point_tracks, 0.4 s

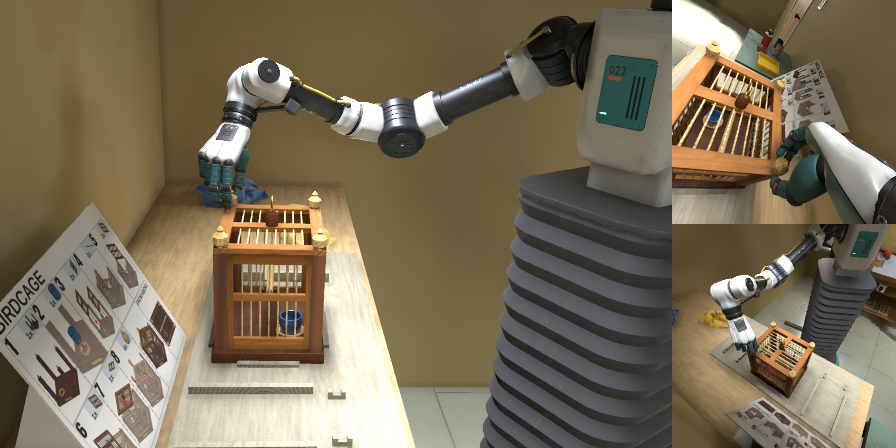R -200 -50 1208, -6 93 35, -32 32 -89, 29, tips 15 25 124, 24 69 125, 7 69 125, -10 40 66, -21 40 59. Base. Camera 621, 5 -94 -34
0: (229.4, 134.5, 1.166)
1: (235.5, 193.1, 1.230)
2: (223.3, 200.3, 1.186)
3: (0.015, 0.025, 0.124)
4: (0.024, 0.069, 0.125)
5: (0.007, 0.069, 0.125)
6: (-0.010, 0.040, 0.066)
7: (-0.021, 0.040, 0.059)
base: (0.000, 0.000, 0.000)

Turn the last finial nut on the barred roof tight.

0: (229.0, 134.2, 1.164)
1: (230.6, 192.5, 1.229)
2: (228.1, 200.6, 1.183)
5: (0.006, 0.069, 0.125)
6: (-0.010, 0.041, 0.066)
7: (-0.021, 0.039, 0.059)
